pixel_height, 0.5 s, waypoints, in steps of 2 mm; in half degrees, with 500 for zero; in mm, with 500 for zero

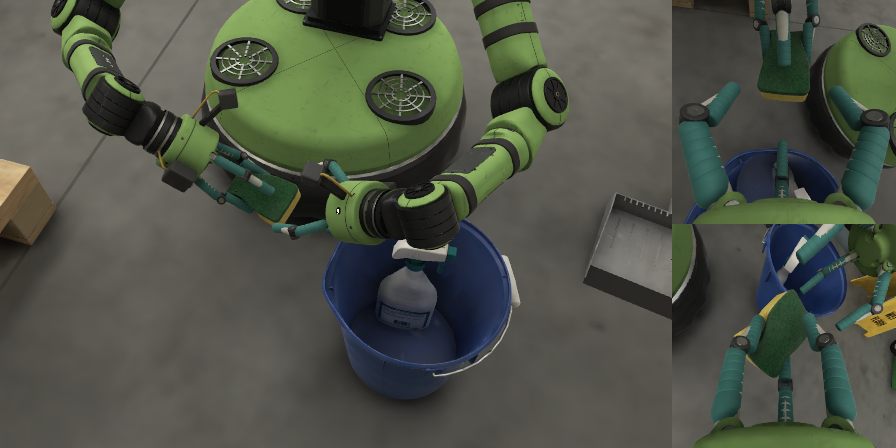R -107 728 538, 79 60 -16, 47 -74 -48, 51. L -38 729 505, -67 59 45, 6 -56 82, 102. Camera 1083, 1 84 55, 100 -1 0

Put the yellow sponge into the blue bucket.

R257189178500500500498 L285207165503505498500
